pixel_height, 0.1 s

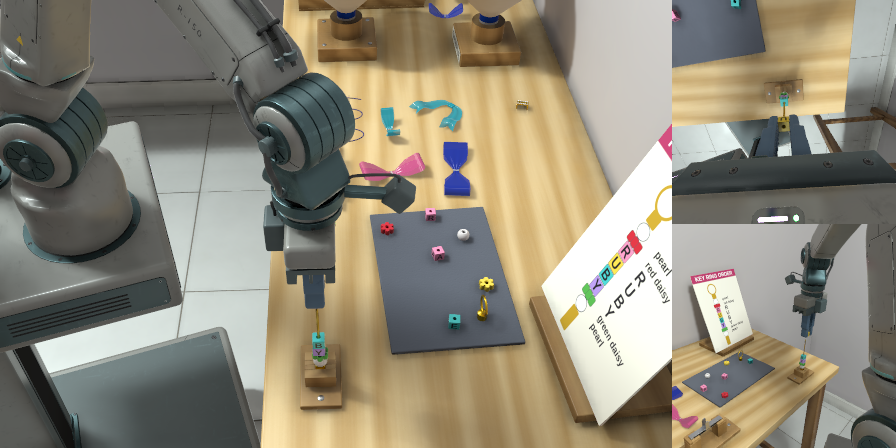R -36 632 538, 0 100 0, 1 0 -100, 13. Camera 798, -2 70 71, 100 2 0

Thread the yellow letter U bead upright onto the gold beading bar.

R314290164500500500487
